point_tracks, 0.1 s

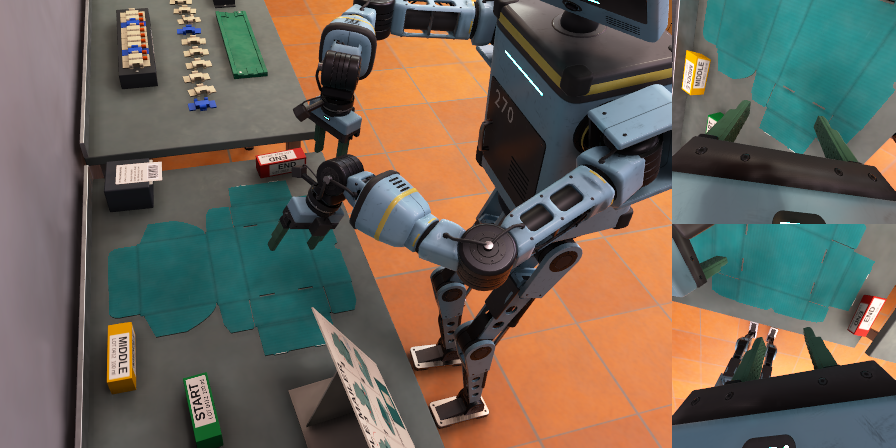R -15 -155 1282, -12 69 71, -70 -56 43, 54. L -90 41 1230, -48 65 60, 78 0 62, 90. Base. Camera 1876, 6 -70 -71
0: (334.8, 107.4, 1.197)
1: (340.2, 161.5, 1.266)
2: (316.8, 144.4, 1.298)
10: (318.4, 204.6, 1.159)
11: (313.2, 241.8, 1.264)
12: (270.2, 242.8, 1.196)
base: (0.000, 0.000, 0.000)

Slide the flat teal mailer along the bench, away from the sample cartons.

0: (321.6, 120.0, 1.244)
1: (326.0, 168.7, 1.320)
2: (303.7, 157.4, 1.337)
10: (305.7, 211.3, 1.209)
11: (299.8, 247.2, 1.312)
12: (258.9, 244.3, 1.249)
